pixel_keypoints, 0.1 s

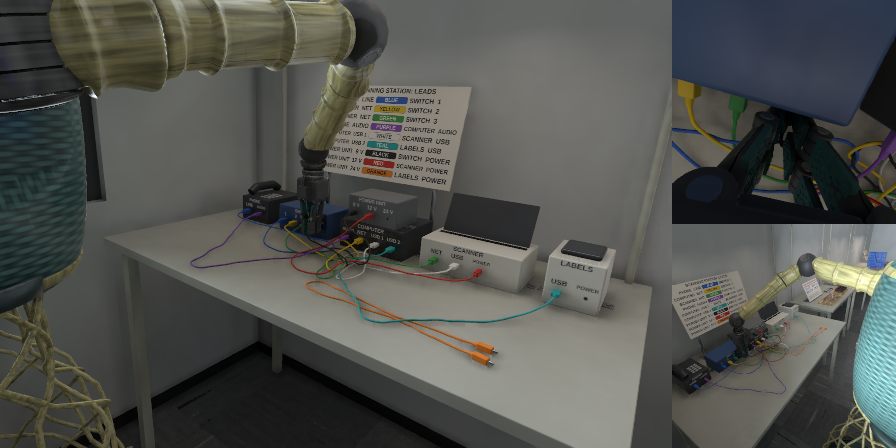R -74 9 1287, -5 96 27, 79 20 -57, 11. Base. Camera 1188, 4 -96 -27

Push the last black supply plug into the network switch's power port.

R476445499473502498477504503 B500500500
